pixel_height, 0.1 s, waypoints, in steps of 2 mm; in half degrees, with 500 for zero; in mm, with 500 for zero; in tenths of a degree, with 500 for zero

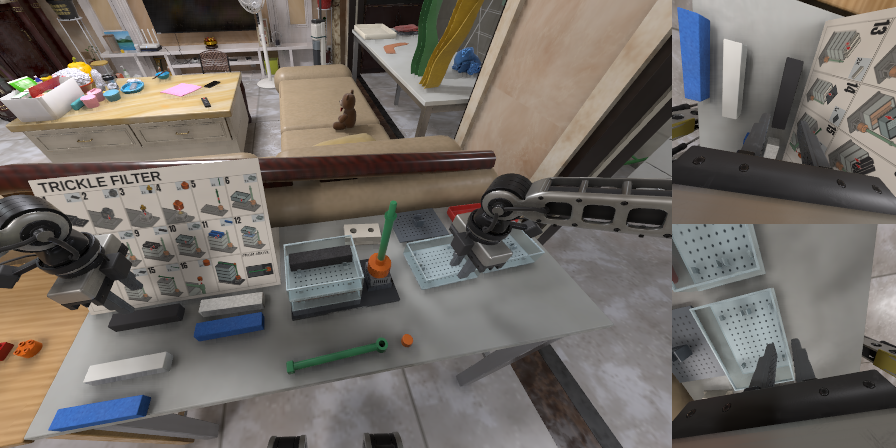R 277 476 304, 0 100 0, 22 0 -97, 22. L -395 446 220, 0 100 1, -19 0 98, 39. Base. Camera 1313, 0 74 68, 100 0 0

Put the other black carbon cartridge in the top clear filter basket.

R459266418 L129303421500500501500 B499500500
